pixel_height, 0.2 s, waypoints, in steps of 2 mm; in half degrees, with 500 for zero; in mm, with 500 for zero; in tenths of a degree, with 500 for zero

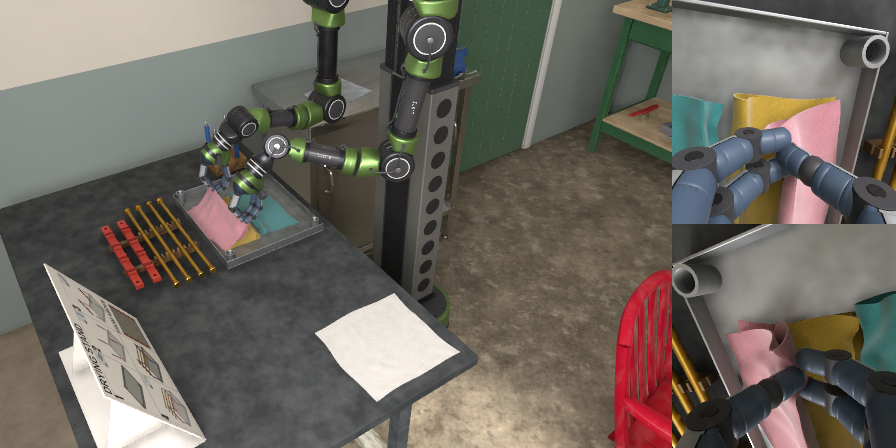R -390 1041 1555, -20 97 -14, 90 24 38, 0, tips 0 6 141, 12 17 145, -12 16 145. L -271 1040 1396, -20 97 -14, -80 -24 -54, 0, tips 0 3 141, 12 -4 142, -12 1 146. Base. Camera 1918, 0 61 80, 100 0 0

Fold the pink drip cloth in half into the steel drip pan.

R216190430496500505500t500514490i500484494m500485494 L248220430496500505500t500486492i500505498m500518490 B500500500
